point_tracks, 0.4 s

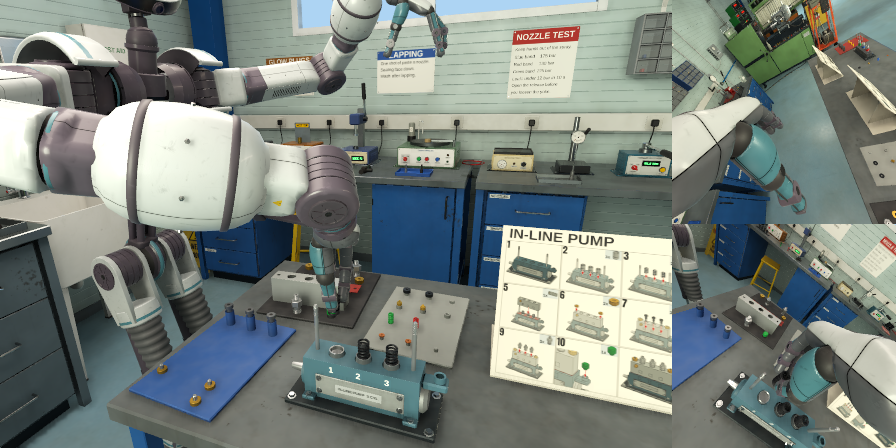R -4 125 698, 2 95 32, 23 -31 92, 11, tips 21 43 153, 34 73 155, 9 75 154. L 214 -475 1097, 2 95 32, -99 -1 10, 119, tips 21 14 152, 30 -130 154, 6 -130 154. Base. Camera 540, -3 -95 -32
0: (331.3, 230.0, 0.659)
1: (330.7, 299.3, 0.684)
2: (334.9, 290.8, 0.712)
3: (0.021, 0.043, 0.153)
4: (0.034, 0.073, 0.155)
5: (0.009, 0.075, 0.154)
10: (415.1, 0.0, 1.059)
11: (387.6, 50.2, 1.104)
12: (439.2, 48.5, 1.090)
13: (0.021, 0.014, 0.152)
14: (0.030, -0.130, 0.154)
15: (0.006, -0.130, 0.154)
base: (0.000, 0.000, 0.000)

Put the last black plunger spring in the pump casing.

0: (333.5, 262.6, 0.669)
1: (333.6, 328.1, 0.698)
2: (337.7, 322.1, 0.715)
3: (0.022, 0.052, 0.150)
4: (0.033, 0.067, 0.153)
5: (0.009, 0.071, 0.153)
10: (415.0, 0.2, 1.059)
11: (387.5, 50.3, 1.105)
12: (439.0, 48.7, 1.090)
